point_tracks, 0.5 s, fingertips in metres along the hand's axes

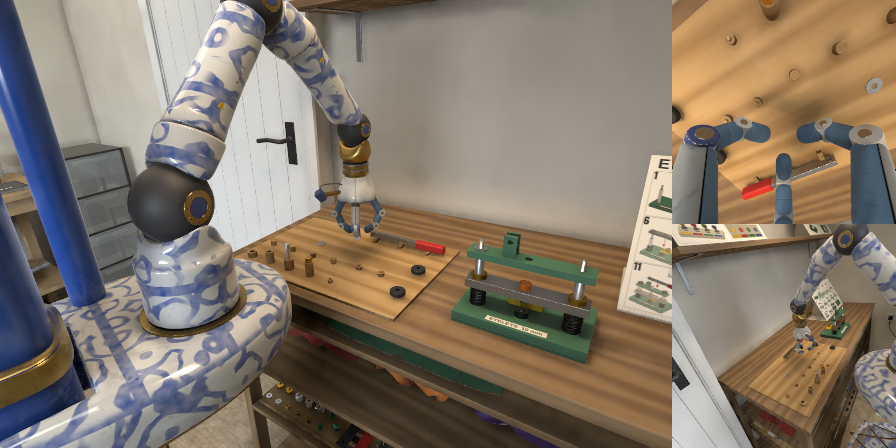R 54 25 962, 6 92 38, 11 -38 92, 32, tips 0 -25 133, 21 12 132, -21 12 132. Base. Camera 464, -6 -92 -38
0: (355.3, 185.6, 0.917)
1: (356.6, 237.9, 0.938)
2: (358.0, 229.1, 0.986)
3 thumb: (0.000, -0.025, 0.133)
4 index: (0.021, 0.012, 0.132)
5 middle: (-0.021, 0.012, 0.132)
base: (0.000, 0.000, 0.000)

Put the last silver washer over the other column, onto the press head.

0: (325.0, 192.1, 1.005)
1: (326.7, 239.7, 1.027)
2: (329.2, 231.4, 1.075)
